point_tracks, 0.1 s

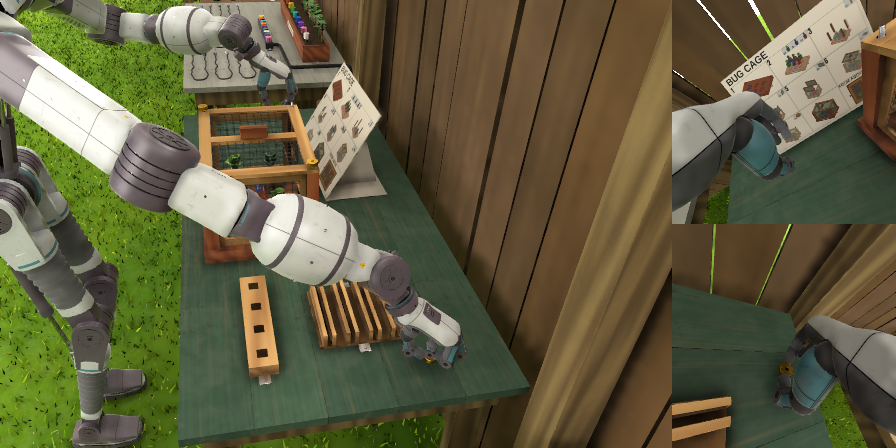R 195 284 1195, -3 81 59, 94 22 -25, 11, tips 24 35 133, 27 78 135, 9 55 82. L -190 -390 1861, -3 82 58, -98 9 -17, 34, tips 21 -31 153, 34 -85 155, 9 -85 155. Base. Camera 939, 3 -82 -58
0: (437.5, 319.4, 1.125)
1: (422.4, 358.6, 1.199)
2: (437.0, 362.7, 1.191)
3: (0.024, 0.035, 0.133)
4: (0.027, 0.078, 0.135)
5: (0.009, 0.055, 0.082)
10: (274.7, 65.4, 1.792)
11: (267.5, 102.2, 1.857)
12: (284.3, 101.2, 1.866)
13: (0.021, -0.031, 0.153)
14: (0.034, -0.085, 0.155)
15: (0.009, -0.085, 0.155)
base: (0.000, 0.000, 0.000)

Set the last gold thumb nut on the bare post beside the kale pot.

0: (430.0, 297.1, 1.133)
1: (416.4, 337.6, 1.207)
2: (428.7, 340.9, 1.201)
3: (0.024, 0.037, 0.132)
4: (0.027, 0.074, 0.134)
10: (274.6, 65.2, 1.792)
11: (267.5, 102.0, 1.856)
12: (284.3, 101.0, 1.866)
13: (0.022, -0.031, 0.153)
